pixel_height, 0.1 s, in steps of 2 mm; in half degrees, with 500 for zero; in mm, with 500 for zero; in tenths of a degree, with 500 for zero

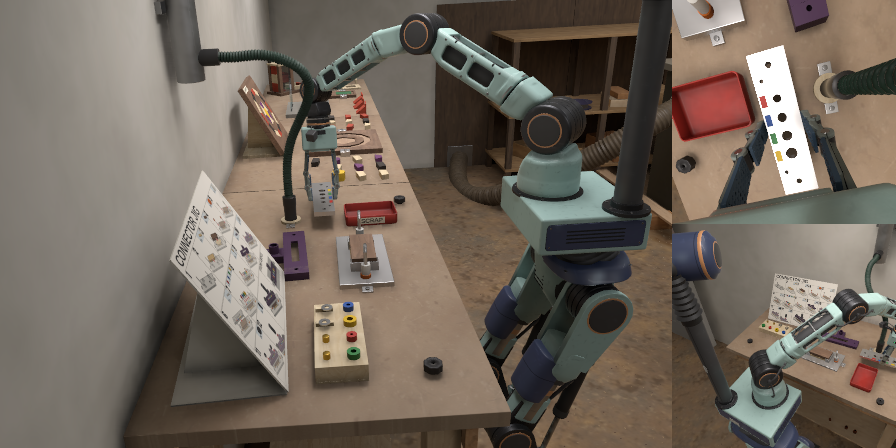R -68 576 1543, 1 99 -17, -100 -1 -7, 55. Base. Camera 1503, -2 40 92, 100 5 0

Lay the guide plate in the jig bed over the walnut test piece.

R329182480500501500490
